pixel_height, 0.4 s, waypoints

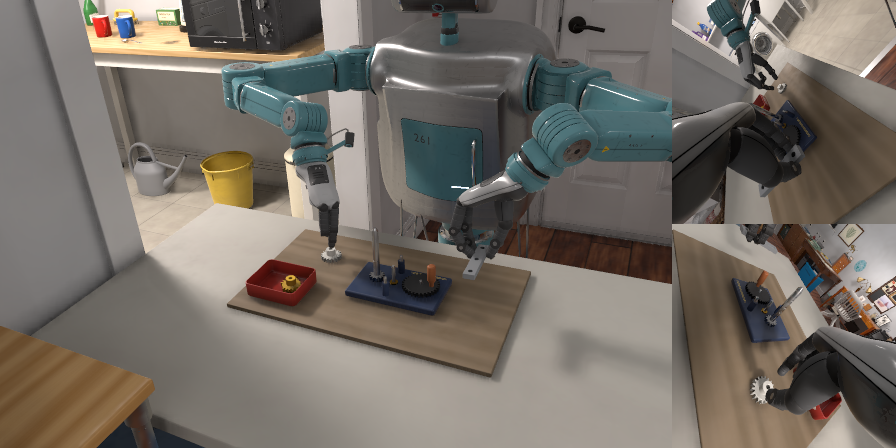R -54 556 976, 0 100 0, 17 0 -98, 13, tips 15 27 124, 16 67 125, 6 43 74. L 192 508 820, -8 99 -15, 89 0 -45, 13, tips 15 -31 124, 21 -58 126, 4 -59 125. Base. Camera 614, -4 48 88, 100 7 0

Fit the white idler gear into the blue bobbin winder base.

R329246033500500500500t500500500i500500500m500500500 L479247106500500500487t501482494i500513495m500506497
